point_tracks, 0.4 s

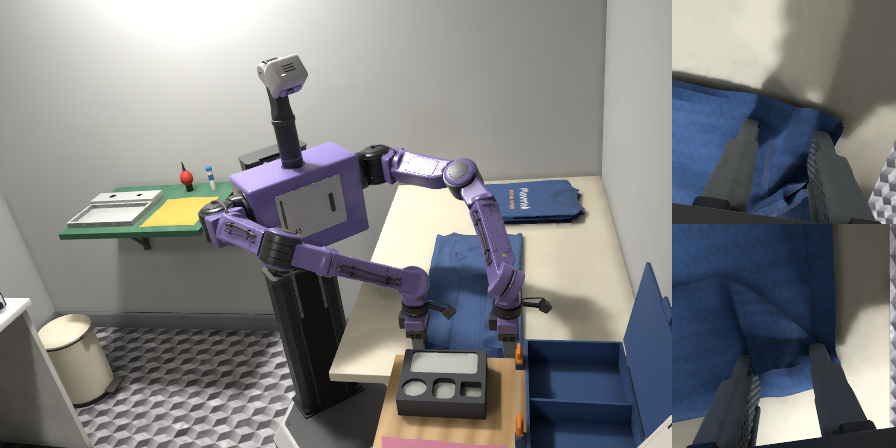R 222 329 1602, 16 90 41, -26 44 -86, 38. L 435 322 1538, 17 88 44, -25 47 -85, 38. Base. Camera 1068, -17 -88 -45
0: (415.6, 311.0, 1.552)
1: (421.9, 342.9, 1.626)
2: (418.9, 356.7, 1.577)
10: (507.0, 312.5, 1.485)
11: (508.9, 359.4, 1.514)
12: (509.2, 344.4, 1.563)
base: (0.000, 0.000, 0.000)

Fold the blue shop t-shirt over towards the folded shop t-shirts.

0: (416.4, 311.2, 1.558)
1: (422.3, 343.9, 1.628)
2: (419.7, 355.6, 1.586)
10: (507.2, 313.2, 1.491)
11: (509.1, 358.5, 1.524)
12: (509.3, 345.7, 1.565)
